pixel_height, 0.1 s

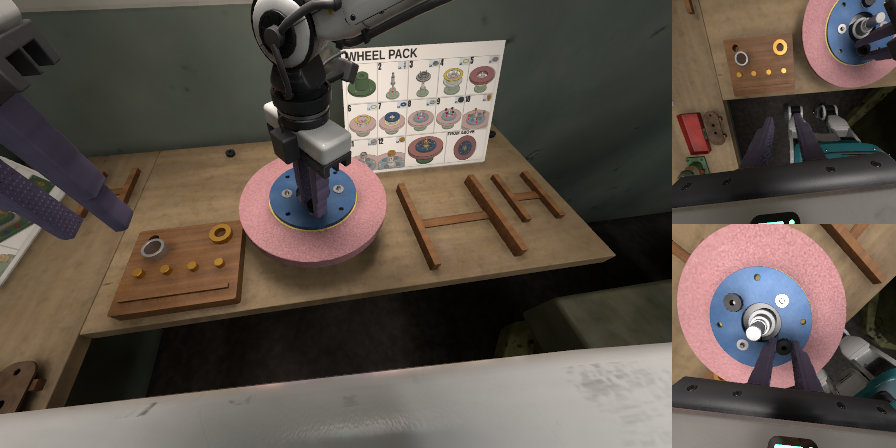R -40 331 286, 0 100 -1, 66 0 -75, 26. L -231 179 137, 0 100 -1, 98 0 21, 35. Base. Head -5 54. Camera 482, 0 81 59, 100 0 0

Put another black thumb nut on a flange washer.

R313203150500552500474 L089217302 B500500500 E500500
